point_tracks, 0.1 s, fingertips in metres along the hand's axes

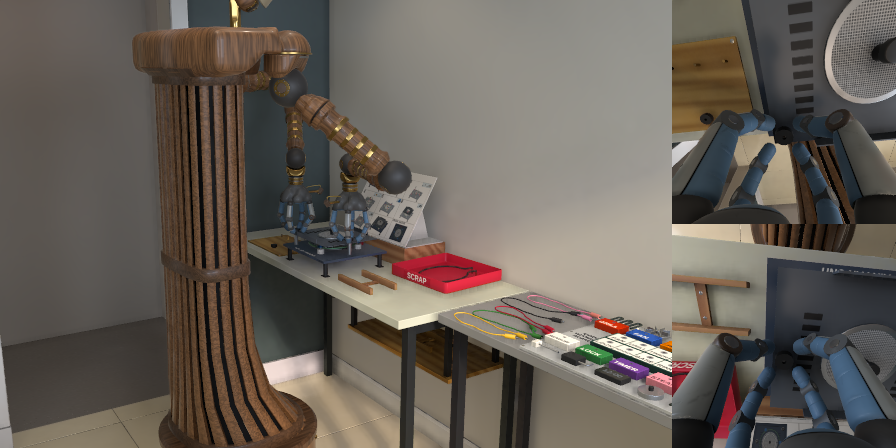R 53 49 2743, 0 98 22, 14 -22 97, 43, tips 0 -32 179, 32 0 179, 0 31 179, -32 0 179. L -162 14 2893, -1 98 22, 94 8 -32, 43, tips 0 31 179, 31 0 178, 0 -31 178, -32 0 179. Base. Camera 789, 0 -98 -22
0: (349.0, 205.1, 2.716)
1: (347.7, 237.7, 2.712)
2: (349.6, 233.9, 2.773)
3 thumb: (0.000, -0.032, 0.179)
4 index: (0.032, 0.000, 0.179)
5 middle: (0.000, 0.031, 0.179)
6 ring: (-0.032, 0.000, 0.179)
10: (294.9, 197.4, 2.866)
11: (302.2, 227.2, 2.882)
12: (287.9, 225.9, 2.903)
13 thumb: (0.000, 0.031, 0.179)
14 index: (0.031, 0.000, 0.178)
15 middle: (0.000, -0.031, 0.178)
16 ring: (-0.032, 0.000, 0.179)
base: (0.000, 0.000, 0.000)

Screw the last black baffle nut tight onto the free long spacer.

0: (349.0, 200.7, 2.712)
1: (347.6, 233.3, 2.707)
2: (350.4, 229.6, 2.768)
3 thumb: (0.000, -0.031, 0.178)
5 middle: (0.001, 0.031, 0.179)
10: (295.0, 194.7, 2.863)
11: (302.5, 224.4, 2.882)
12: (287.8, 223.3, 2.898)
14 index: (0.032, 0.000, 0.178)
15 middle: (0.000, -0.032, 0.178)
16 ring: (-0.032, 0.000, 0.178)
